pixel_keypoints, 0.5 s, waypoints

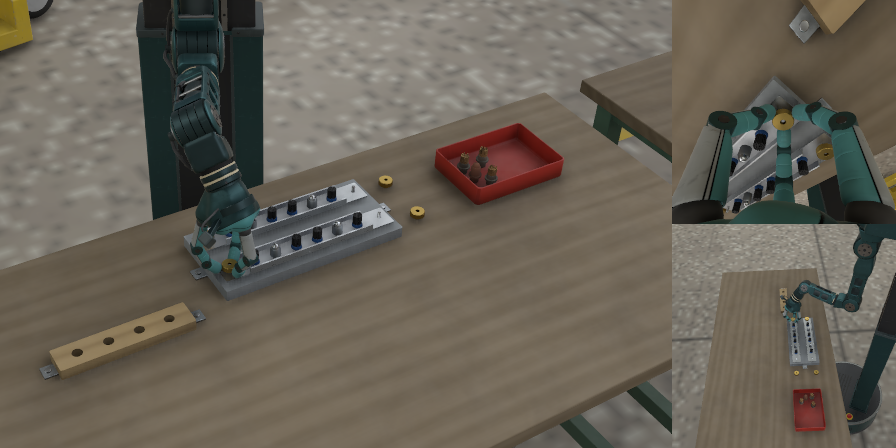R -173 63 1808, -4 78 63, -70 -47 54, 23, tips 0 -20 152, 17 10 152, -17 10 153. Base. Camera 1229, 4 -78 -63

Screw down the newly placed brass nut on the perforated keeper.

R393469500406556508381558492t500502500i498500500m502499500 B500500500
